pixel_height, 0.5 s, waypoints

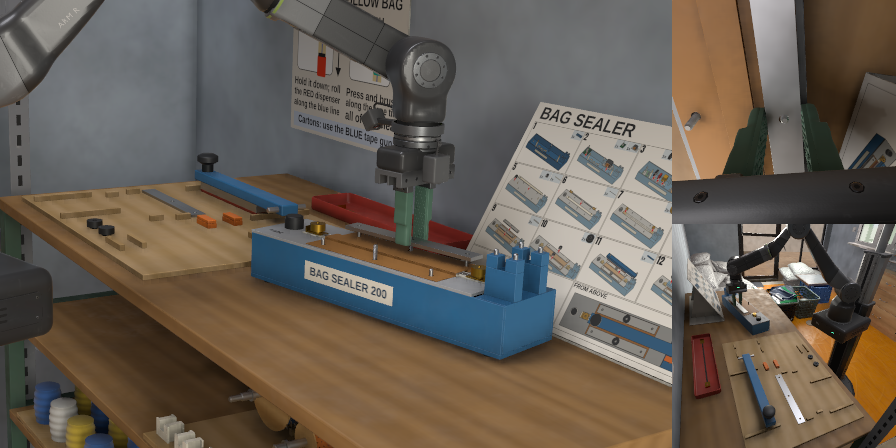R 117 362 1444, 0 100 0, 69 0 72, 26. Base. Camera 461, 1 24 97, 100 -4 0

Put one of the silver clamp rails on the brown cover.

R411240088500500500475 B500500500
